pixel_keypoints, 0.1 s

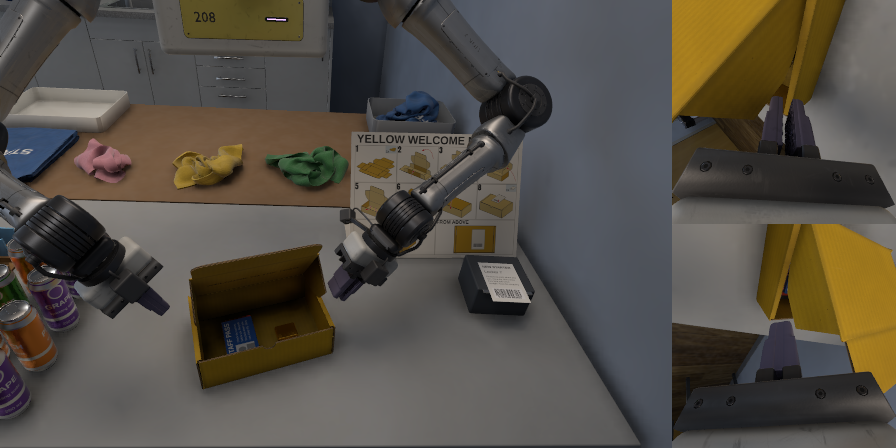R -275 121 639, 39 63 67, 60 -73 33, 0. L 7 116 758, -63 72 30, 72 38 59, 8. Base. Camera 664, 6 -81 -59

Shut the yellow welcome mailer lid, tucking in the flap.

R256509476304611456326561501 L553532509512604503498591490 B500500500
